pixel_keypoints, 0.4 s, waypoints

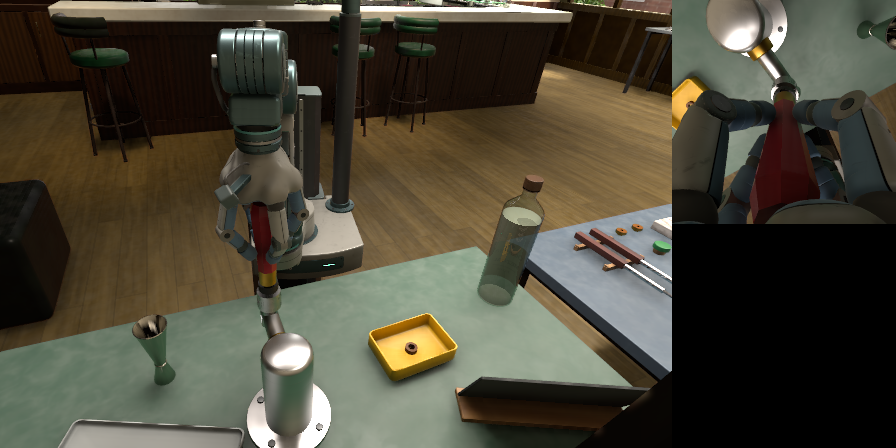R -105 32 606, -4 84 55, -51 -49 71, 29, tips 0 -24 157, 24 0 157, 0 24 157, -23 0 157. Base. Camera 1556, 4 -84 -55

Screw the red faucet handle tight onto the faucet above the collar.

R426423500432549486428512513t500491500i508500500m500508500r490500500 B500500500
